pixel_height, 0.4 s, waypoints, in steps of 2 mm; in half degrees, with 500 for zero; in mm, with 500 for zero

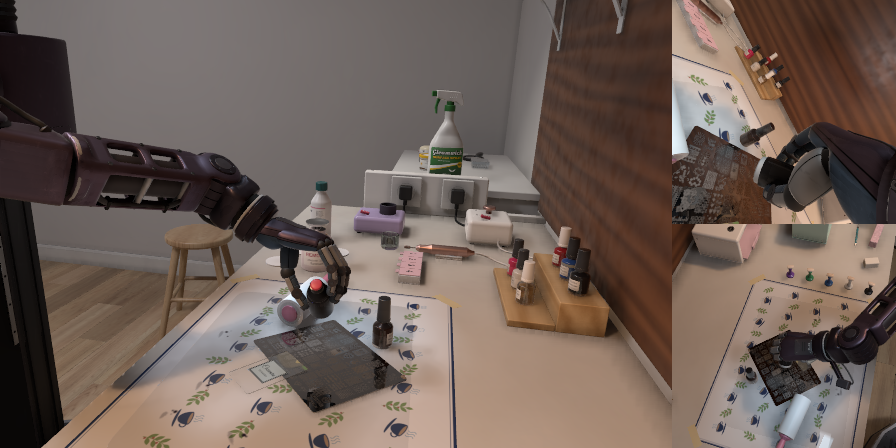R -12 270 585, 29 92 -26, 96 -27 11, 27, tips 14 17 105, 17 57 105, 4 57 105, -11 54 103, -23 53 92. Camera 1109, 1 28 96, 100 -3 0

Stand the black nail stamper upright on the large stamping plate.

R323299417465498501485t497517496i500492498m500495499r500497499l500500500
